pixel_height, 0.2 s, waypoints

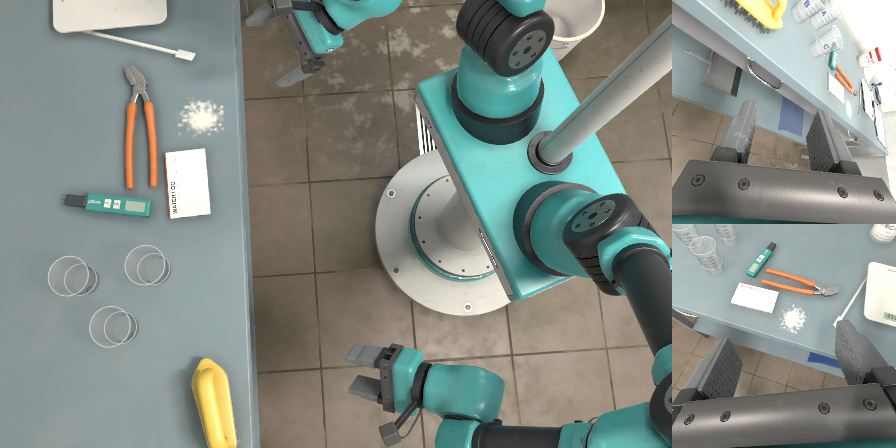R -93 975 460, -79 54 -29, -45 -19 87, 94. L 43 1100 -31, -89 42 20, -10 -60 80, 52. Camera 1374, 1 98 19, 100 -1 0

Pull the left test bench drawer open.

R272049399 L342356231518497503500
